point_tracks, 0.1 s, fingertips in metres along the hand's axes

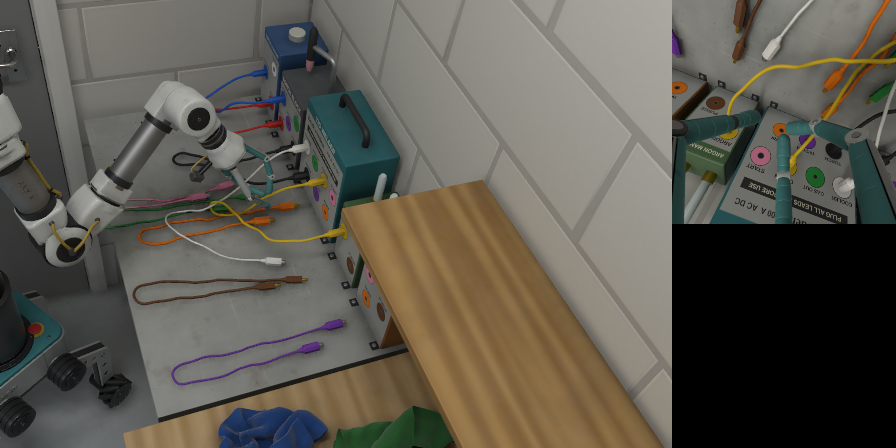R -158 -69 1626, 42 51 75, -18 -76 62, 22, tips 0 -35 199, 7 4 200, -7 4 200. Base. Camera 1372, 13 -65 -75
0: (235.7, 161.2, 1.536)
1: (265.1, 198.8, 1.613)
2: (262.7, 185.0, 1.639)
3 thumb: (0.000, -0.035, 0.199)
4 index: (0.007, 0.004, 0.200)
5 middle: (-0.007, 0.004, 0.200)
base: (0.000, 0.000, 0.000)

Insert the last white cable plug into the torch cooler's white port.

0: (224.8, 186.5, 1.523)
1: (254.7, 225.3, 1.595)
2: (254.2, 210.9, 1.622)
3 thumb: (0.000, -0.036, 0.199)
